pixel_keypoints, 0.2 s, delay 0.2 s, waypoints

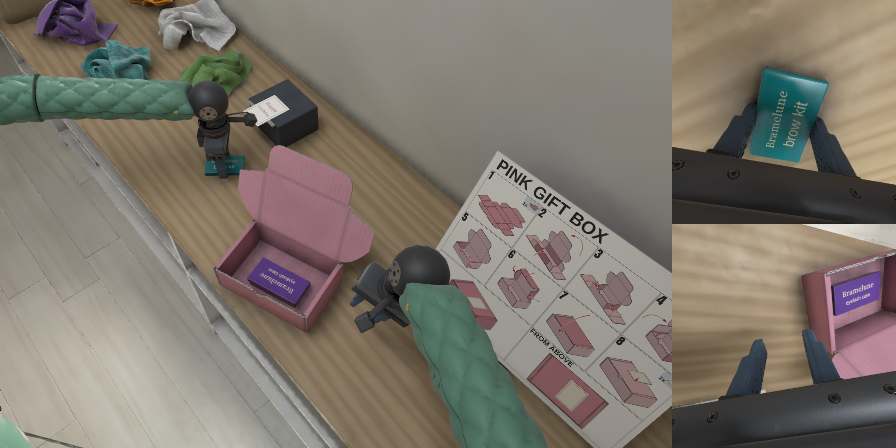R 57 154 979, -32 38 87, -80 -59 -4, 40. L -282 -151 1359, 0 58 82, 3 82 -58, 57. Base. Camera 1037, 0 -58 -82

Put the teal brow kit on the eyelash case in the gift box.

R557598500543640499517610500 L376338472384408475386376473 B500500500
